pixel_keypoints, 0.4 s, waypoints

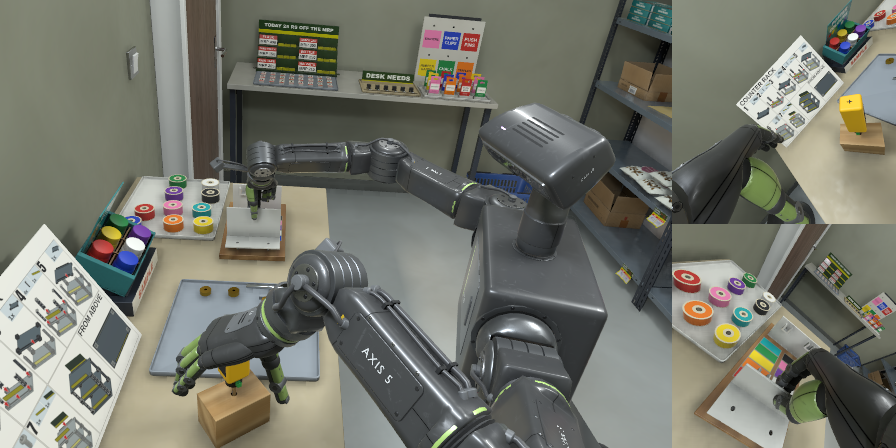R -212 -28 1393, -9 87 48, -11 -49 87, 0, tips 15 39 124, 24 52 125, 7 51 125, -10 43 56, -22 42 51. L -124 202 673, -9 86 50, 97 19 -15, 96, tips 15 12 123, 21 -106 124, 4 -106 125, -13 -107 122, -28 -104 102. Base. Camera 1652, 9 -86 -50

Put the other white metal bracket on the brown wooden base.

R419425503418490503418485503t502515494i497493497m499492496r500500500l500500500 L401627499 B500500500
